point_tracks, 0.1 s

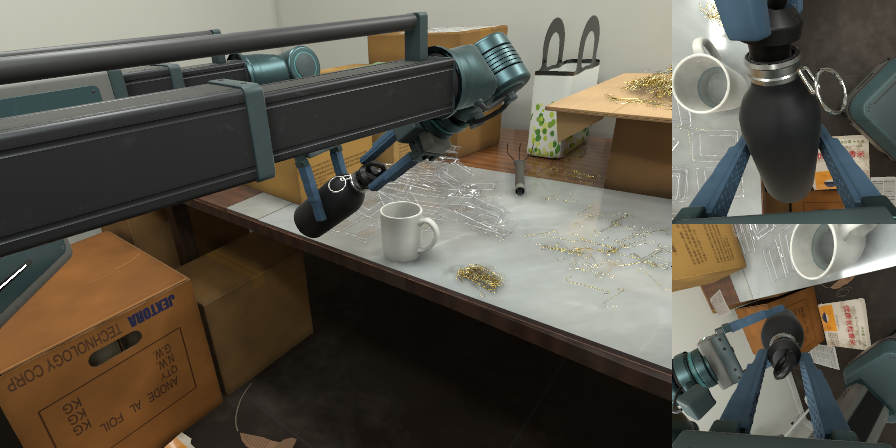R 58 -84 704, -55 42 73, 26 91 -33, 37. L -3 -33 794, 27 92 28, -62 39 -68, 68. Camera 441, -9 -90 -43
0: (424.0, 126.6, 0.617)
1: (366.5, 154.8, 0.714)
2: (376.9, 186.1, 0.695)
10: (314.0, 139.3, 0.760)
11: (317.0, 214.0, 0.764)
12: (347.9, 196.0, 0.824)

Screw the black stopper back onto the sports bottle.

0: (418.9, 127.0, 0.623)
1: (363.3, 158.4, 0.717)
2: (371.9, 183.4, 0.702)
10: (313.9, 138.8, 0.759)
11: (320.5, 212.3, 0.765)
12: (347.5, 196.5, 0.817)
